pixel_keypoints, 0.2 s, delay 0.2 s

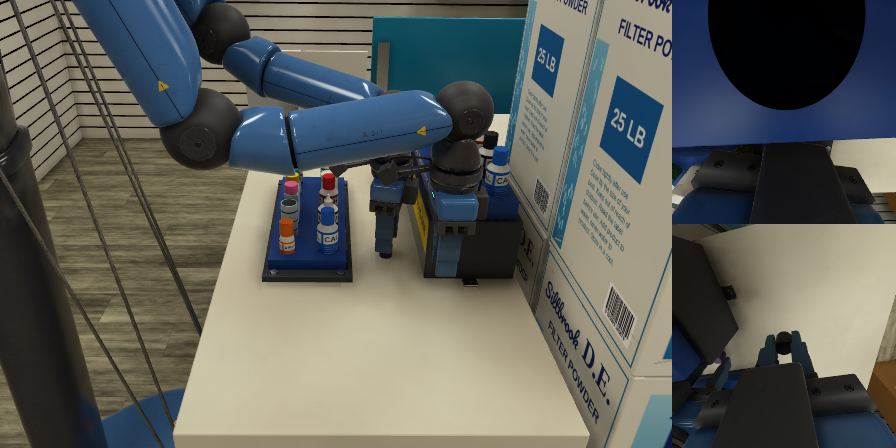R 155 54 840, -1 87 50, 0 50 -87, 22. L 88 24 1020, -1 86 50, -25 48 -84, 43. Base. Camera 566, 1 -87 -50

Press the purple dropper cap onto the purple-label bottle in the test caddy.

R616443500605549489608560511 L553442511548539527550529494 B500500500
